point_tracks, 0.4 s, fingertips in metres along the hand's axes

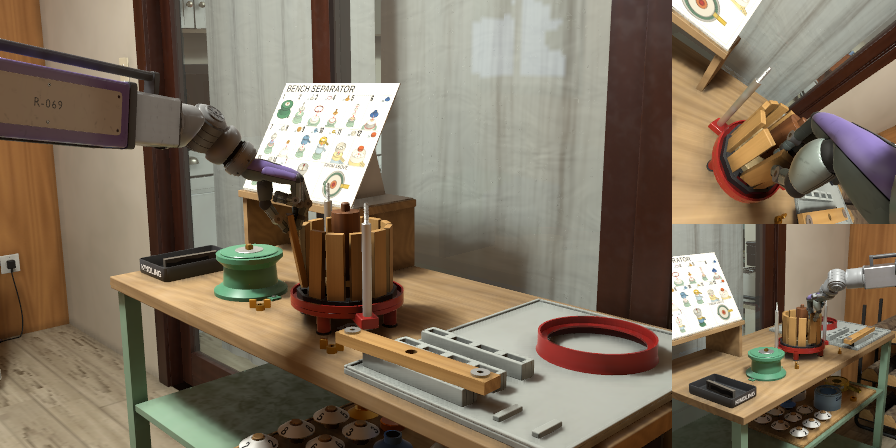R -80 -1 1369, 24 96 14, 93 -27 24, 7, tips 16 35 122, 23 58 122, 7 57 123, -8 29 64, -17 31 56. Base. Camera 456, -2 -98 -20
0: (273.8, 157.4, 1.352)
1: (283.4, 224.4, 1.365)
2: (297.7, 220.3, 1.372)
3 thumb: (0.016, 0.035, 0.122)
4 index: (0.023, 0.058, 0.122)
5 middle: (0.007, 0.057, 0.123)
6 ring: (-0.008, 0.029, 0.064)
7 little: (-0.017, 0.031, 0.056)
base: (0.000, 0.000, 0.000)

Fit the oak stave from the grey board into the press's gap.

0: (271.1, 159.8, 1.355)
1: (283.2, 226.0, 1.369)
2: (293.7, 222.9, 1.374)
3 thumb: (0.017, 0.052, 0.115)
4 index: (0.022, 0.051, 0.120)
5 middle: (0.006, 0.048, 0.118)
6 ring: (-0.008, 0.029, 0.063)
7 little: (-0.017, 0.031, 0.057)
